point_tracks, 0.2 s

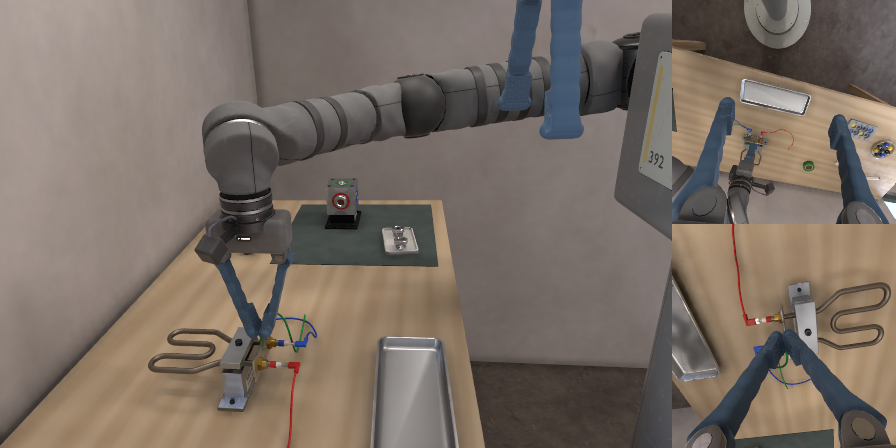R -102 138 697, 4 93 38, -99 -1 14, 0. L 193 -110 500, 5 92 38, -3 38 -92, 124. Camera 1322, -5 -93 -38
0: (250.3, 244.0, 0.652)
1: (266.6, 325.1, 0.696)
2: (252.2, 324.5, 0.698)
10: (547.9, -27.4, 0.454)
11: (562.1, 125.0, 0.433)
12: (513.0, 98.1, 0.566)

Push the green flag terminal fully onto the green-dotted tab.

0: (249.4, 243.6, 0.652)
1: (271.9, 324.9, 0.694)
2: (246.8, 324.1, 0.699)
10: (546.6, -27.0, 0.455)
11: (560.9, 125.4, 0.434)
12: (512.1, 98.4, 0.567)
